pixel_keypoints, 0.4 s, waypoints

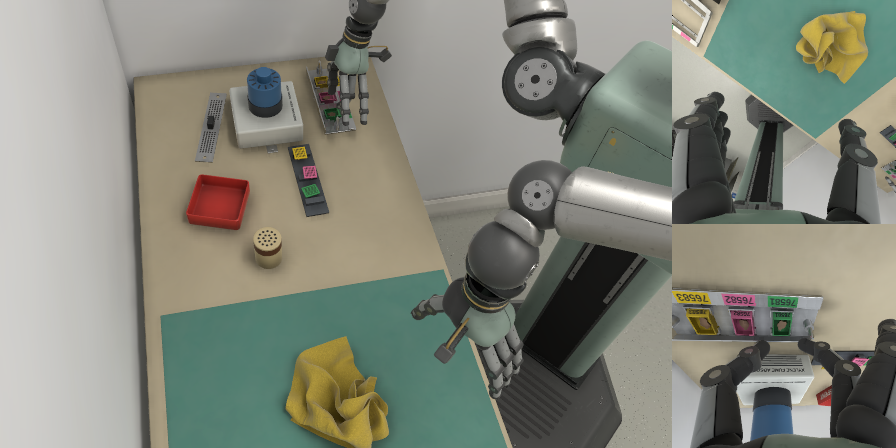R 2 -295 1482, -27 66 70, 37 74 -56, 32, tips 0 -26 144, 23 100 131, 0 24 147, -23 101 130. L 176 169 905, -4 58 81, -74 -56 37, 126, tips 0 76 145, 23 -74 147, 0 -74 147, -23 -74 147. Base. Camera 1101, 4 -58 -81

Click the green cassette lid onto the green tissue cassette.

R515242500492287509508328490t500468504i500502498m500530503r500502498 L643618500583630500667729500 B500500500
